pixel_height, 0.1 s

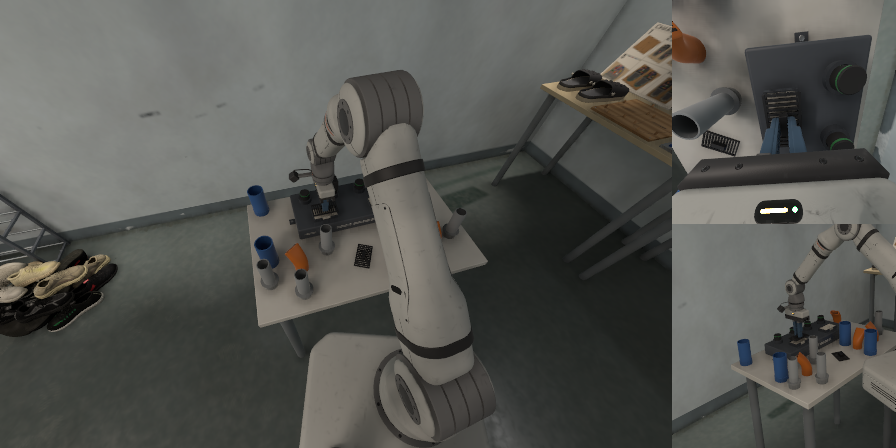R -39 653 591, 0 100 -1, -27 1 96, 11. Base. Camera 753, 0 79 62, 100 0 0

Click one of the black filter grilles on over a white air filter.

R324205097500500500489 B500500500
